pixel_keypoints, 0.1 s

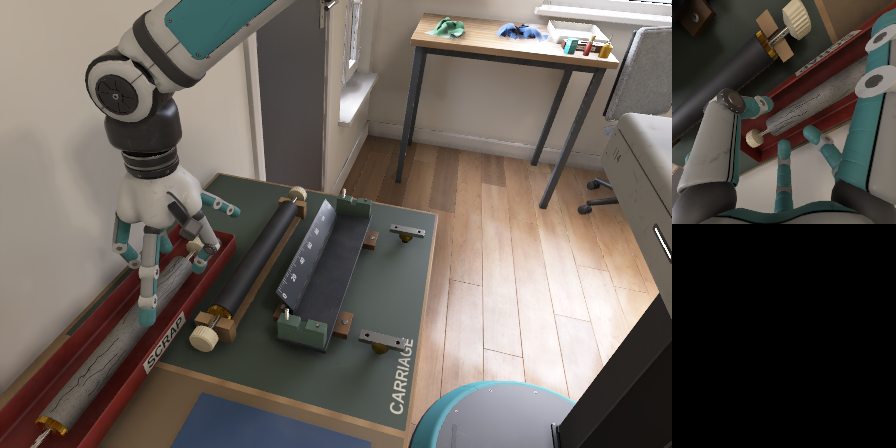R -228 49 593, -6 79 61, -96 -21 17, 53, tips 0 -35 147, 113 -37 129, 20 28 146, -20 28 146, -113 -37 129. Base. Camera 495, 4 -79 -61

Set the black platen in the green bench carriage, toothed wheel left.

R361421558398533549352517552t500500500i500500501m500500500r500500500l499499499 B500500500
